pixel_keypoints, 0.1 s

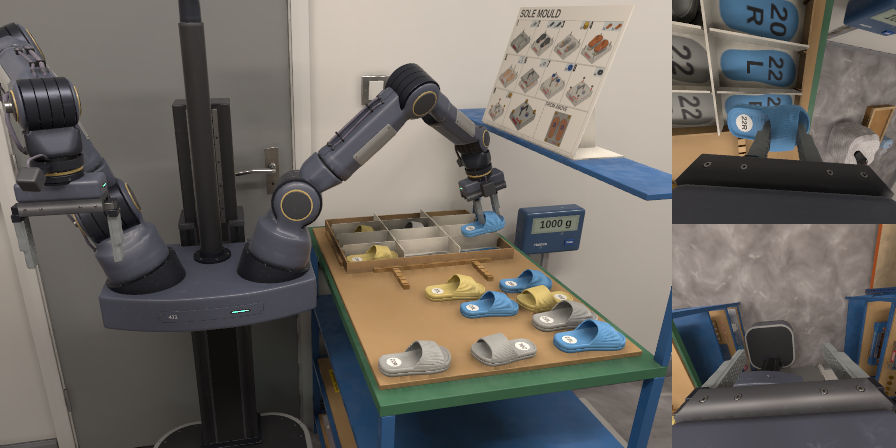R -388 47 808, 0 93 36, -98 7 -17, 110. L 416 -21 1475, 30 87 40, 93 -35 6, 33. Base. Camera 642, 0 -93 -36

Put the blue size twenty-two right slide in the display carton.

R226430500286541500194551500 L641430500658484501643493500 B500500500
